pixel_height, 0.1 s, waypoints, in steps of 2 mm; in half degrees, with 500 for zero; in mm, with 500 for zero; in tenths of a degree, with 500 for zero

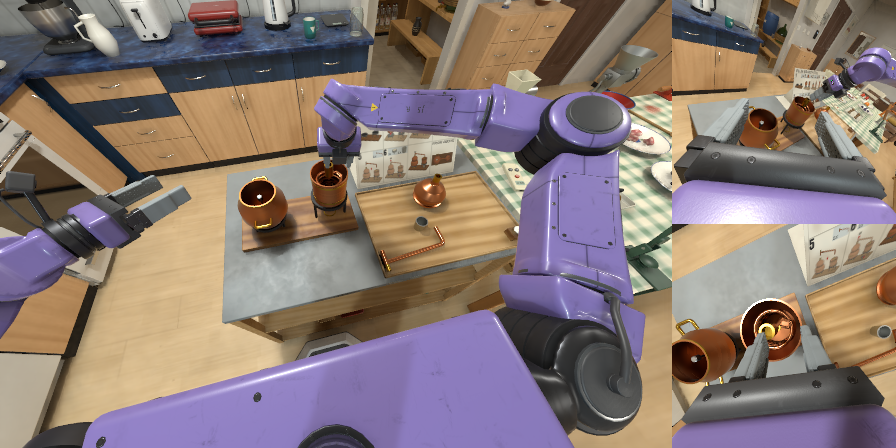R 6 419 465, -1 92 38, 100 0 3, 46. L -318 319 279, 52 19 84, 85 -24 -47, 94. Base. Camera 1448, 0 84 54, 100 0 0

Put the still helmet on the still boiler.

R358161513497503500500 L165189564500500500500 B500500500
